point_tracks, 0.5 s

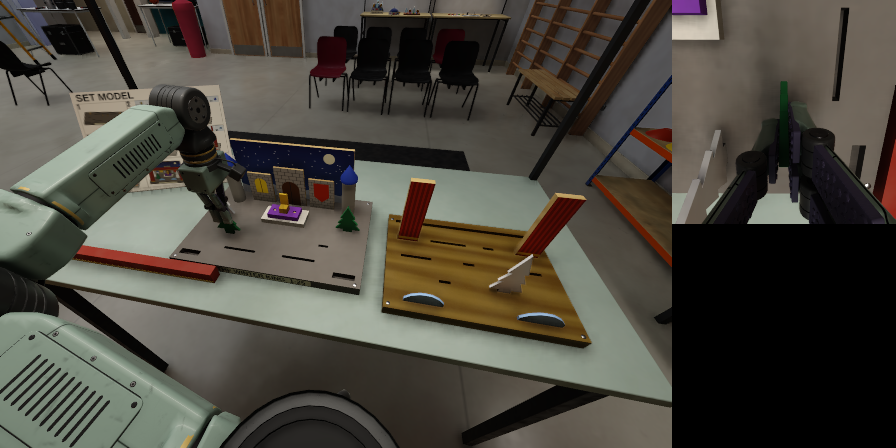R -267 -22 614, 0 72 69, -19 68 -71, 5. Base. Camera 467, 0 -73 -69
0: (205.2, 169.9, 0.532)
1: (225.1, 210.3, 0.623)
2: (219.9, 217.1, 0.606)
base: (0.000, 0.000, 0.000)

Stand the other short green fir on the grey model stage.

0: (206.3, 172.9, 0.537)
1: (227.5, 210.5, 0.633)
2: (219.2, 221.4, 0.605)
